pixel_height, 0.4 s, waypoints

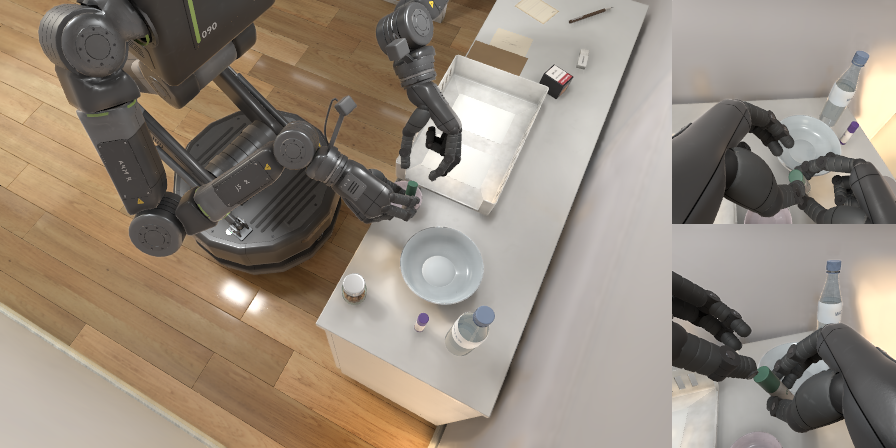R 93 769 397, 70 70 13, 43 -26 -86, 12, tips 15 31 125, 24 57 126, 6 59 125, -10 43 56, -22 42 51. L 112 708 428, -32 71 -63, -90 -3 43, 35, tips 15 -22 124, 24 -72 125, 6 -72 125, -10 -40 66, -21 -39 60. Camera 880, -4 91 42, 100 5 0

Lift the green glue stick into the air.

R407199111500500500488t502515496i498492497m500494498r500500500l500500500 L414178146499503496494t500496500i500502500m500503500r499500500l500501500
